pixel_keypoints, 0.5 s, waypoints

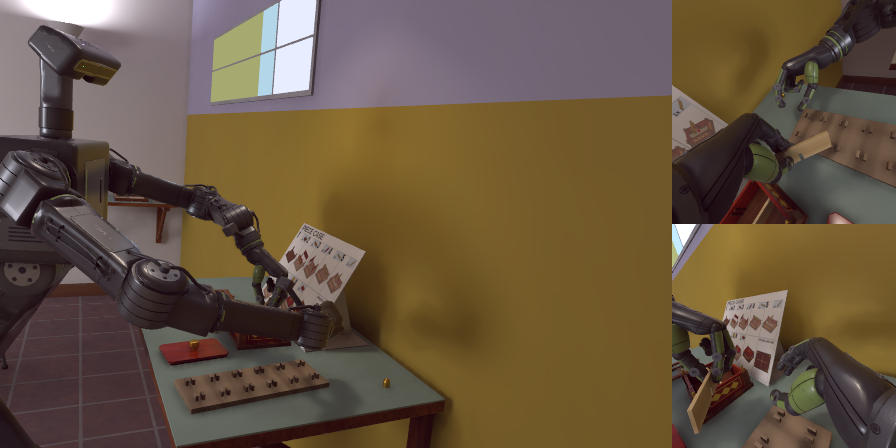R -64 230 1163, -44 44 78, 71 -37 60, 30, tips 15 25 124, 24 70 126, 6 70 126, -10 40 66, -22 39 60. L -167 195 1225, -12 99 -5, -98 -12 13, 1, tips 15 -39 123, 21 -55 126, 5 -56 124, -10 -41 66, -22 -39 60. Base. Camera 535, 10 -98 -15

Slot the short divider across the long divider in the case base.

R494624500462658499480640502t500500500i500500500m500500500r500500499l500500500 L441534576429600583432602578t500491497i500504499m500503499r500500500l500500500 B500500500
